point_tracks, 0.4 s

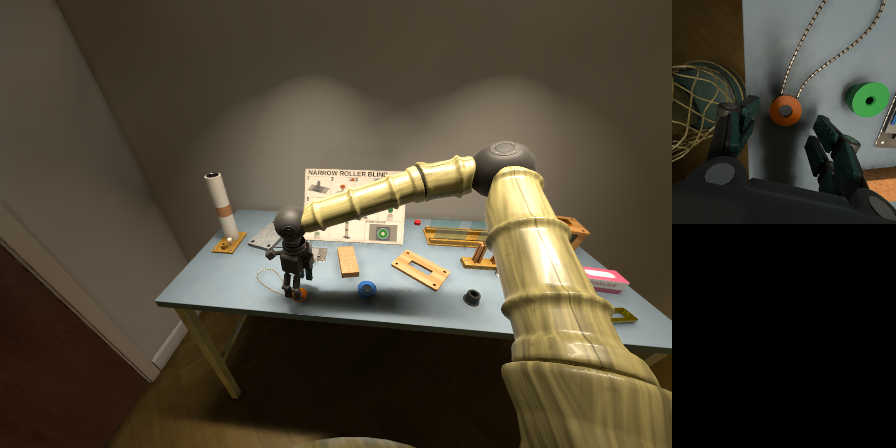R -115 189 701, -1 83 56, 31 -53 79, 71. Head -11 34. Camera 609, 0 -83 -56
0: (294.7, 254.8, 0.634)
1: (291.5, 294.9, 0.665)
2: (304.4, 273.2, 0.737)
head: (-0.191, 0.592)

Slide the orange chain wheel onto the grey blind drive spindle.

0: (293.9, 255.5, 0.635)
1: (290.8, 295.6, 0.666)
2: (303.7, 273.8, 0.738)
